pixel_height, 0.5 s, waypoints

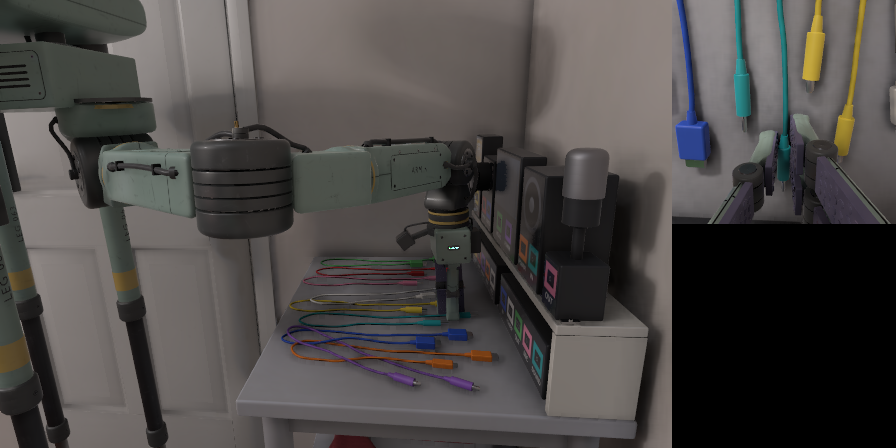R 181 332 662, 6 100 -1, 9 0 100, 9. Base. Camera 350, -1 26 97, 100 4 0

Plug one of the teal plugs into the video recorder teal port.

R458289078500502498491
